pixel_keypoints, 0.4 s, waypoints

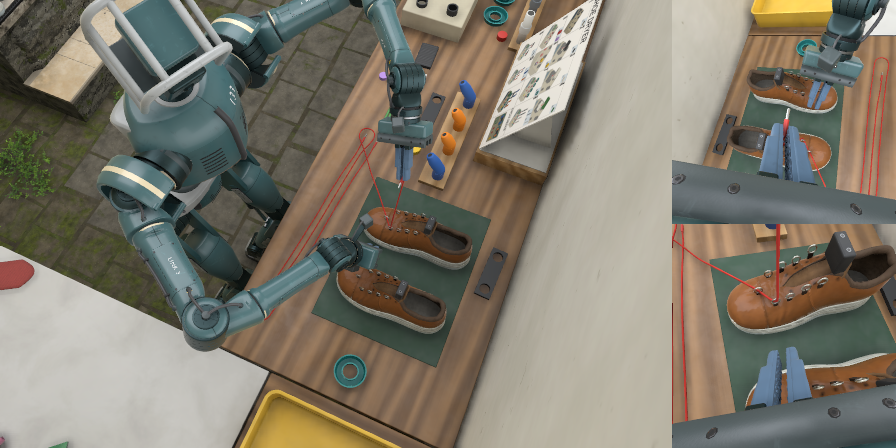R 87 62 1377, 44 -2 90, 85 32 -41, 8. L 151 -111 1249, 1 91 41, -86 -20 47, 5. Base. Camera 1392, -2 -43 -90

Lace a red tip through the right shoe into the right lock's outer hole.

R514540500528532501540540499 L575278445576366431583366432 B500500500
